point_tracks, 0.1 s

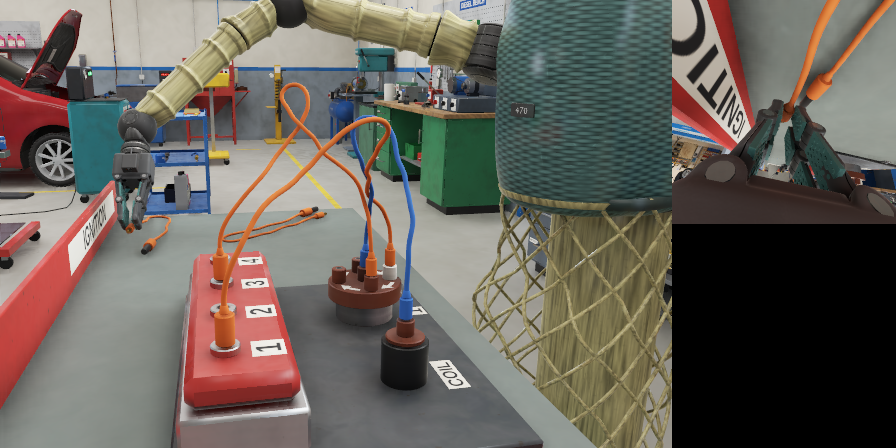R -438 -13 1261, 8 90 -43, 99 -3 12, 15. Base. Camera 384, 0 -97 -25
0: (133.2, 168.1, 1.312)
1: (120.8, 216.9, 1.259)
2: (137.6, 216.5, 1.263)
base: (0.000, 0.000, 0.000)

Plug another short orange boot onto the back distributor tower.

0: (131.4, 157.6, 1.277)
1: (128.3, 208.9, 1.233)
2: (138.4, 208.4, 1.238)
base: (0.000, 0.000, -0.001)
